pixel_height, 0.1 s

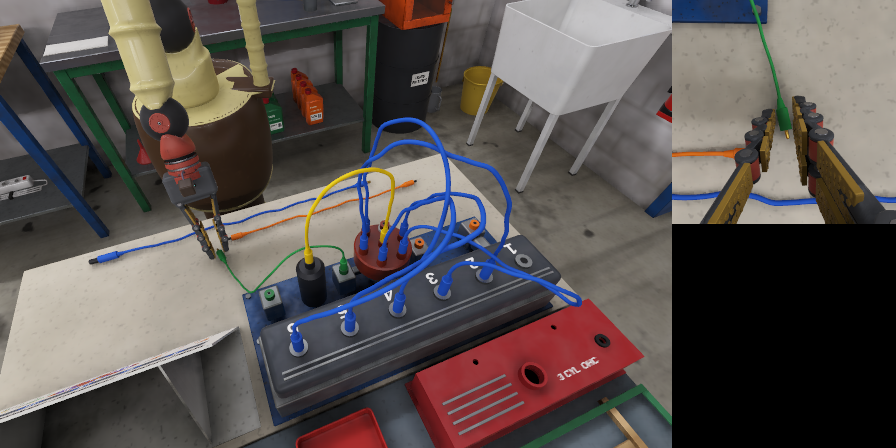R -278 618 473, 17 92 -36, -91 0 -42, 19. Base. Camera 659, -2 76 65, 100 2 0

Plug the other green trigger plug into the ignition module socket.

R218251024500500500500 B500500500
